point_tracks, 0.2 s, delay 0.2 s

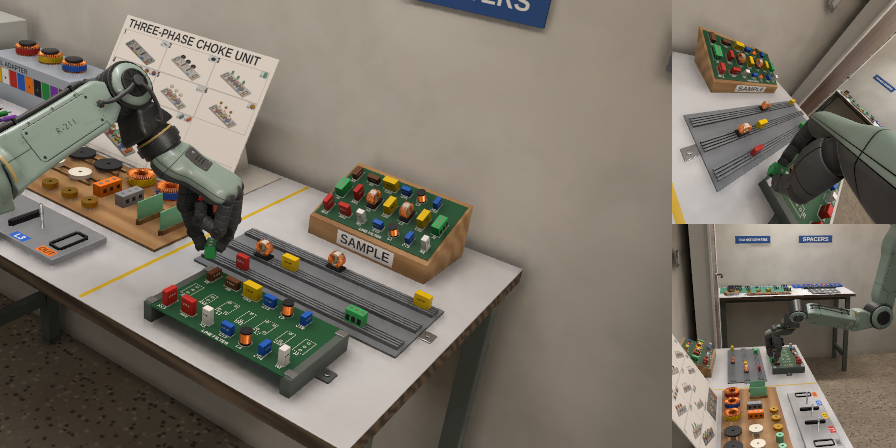R -190 27 1127, -6 89 45, 99 11 -9, 2, tips 19 39 148, 22 68 150, 8 53 77, -13 50 68. Base. Camera 628, 12 -89 -45
0: (210.6, 168.4, 1.073)
1: (204.5, 239.6, 1.128)
2: (218.7, 241.3, 1.126)
3: (0.019, 0.039, 0.148)
4: (0.022, 0.068, 0.150)
5: (0.008, 0.053, 0.077)
6: (-0.013, 0.050, 0.068)
base: (0.000, 0.000, 0.000)

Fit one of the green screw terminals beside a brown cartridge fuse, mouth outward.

0: (195.2, 184.6, 1.027)
1: (190.6, 258.1, 1.082)
2: (200.3, 262.5, 1.072)
3: (0.021, 0.056, 0.143)
4: (0.024, 0.052, 0.144)
5: (0.008, 0.054, 0.076)
